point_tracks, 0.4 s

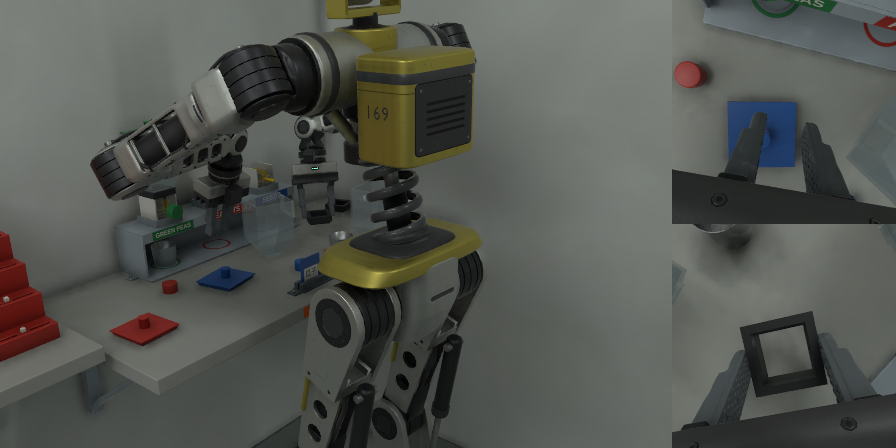R -44 -28 1791, 10 100 -1, -98 9 -16, 57. L -251 7 1548, -18 85 49, 65 -27 71, 30. Base. Camera 610, -4 -95 -32
0: (312.4, 162.9, 1.792)
1: (332.6, 210.0, 1.797)
2: (301.5, 212.9, 1.785)
10: (222.8, 176.2, 1.489)
11: (225.8, 223.0, 1.566)
12: (207.6, 229.4, 1.530)
base: (0.000, 0.000, 0.000)

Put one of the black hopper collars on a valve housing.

0: (303.7, 134.4, 1.733)
1: (312.4, 185.8, 1.720)
2: (285.3, 183.6, 1.747)
10: (222.8, 176.2, 1.489)
11: (225.8, 222.9, 1.566)
12: (207.6, 229.4, 1.530)
